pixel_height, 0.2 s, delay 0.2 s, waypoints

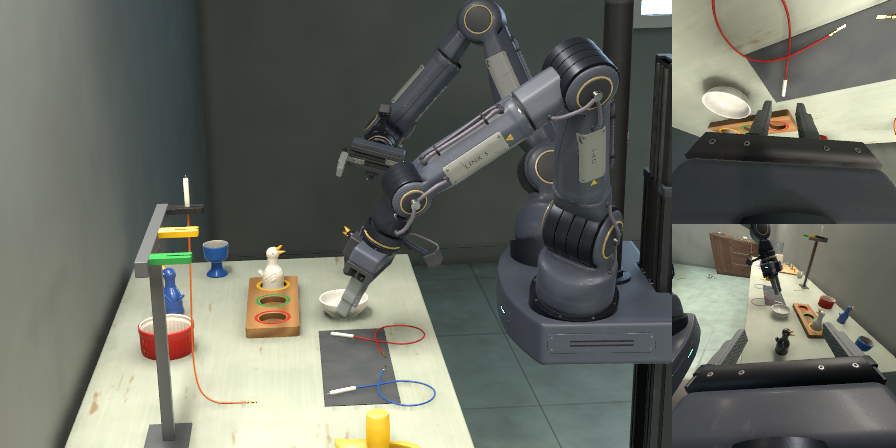R 52 556 2116, -17 19 -97, -96 -26 12, 110. L 3 651 1679, -42 89 17, -37 0 -93, 34. Camera 715, -1 29 96, 100 3 0

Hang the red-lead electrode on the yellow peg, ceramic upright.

R369177159 L344313043501499500492
